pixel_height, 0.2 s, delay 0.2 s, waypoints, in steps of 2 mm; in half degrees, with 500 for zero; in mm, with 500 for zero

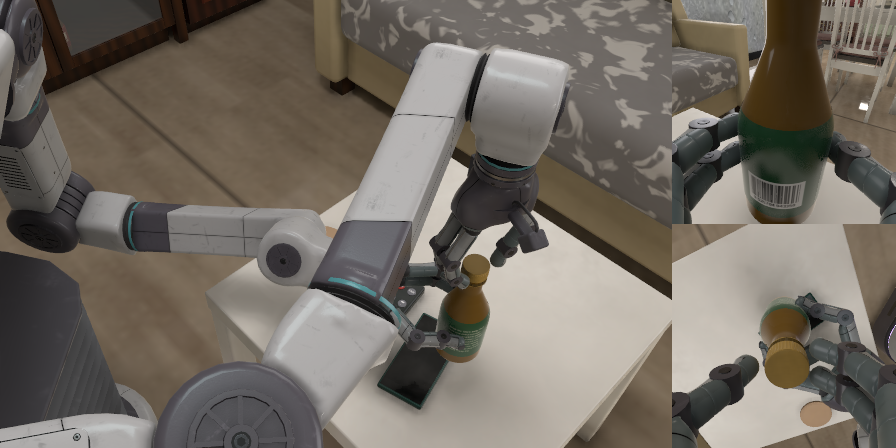R 166 597 478, 0 100 0, -92 0 -38, 36, tips 0 -27 145, 12 26 146, -12 26 146. L 159 711 480, 93 19 -32, -32 0 -95, 53, tips 0 36 145, 12 -35 146, -12 -34 147. Camera 1327, 0 74 67, 100 0 0

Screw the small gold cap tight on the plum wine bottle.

R478262365500500500486t500508500i500493500m500493500 L458316309500500500486t500470490i500526493m500527493
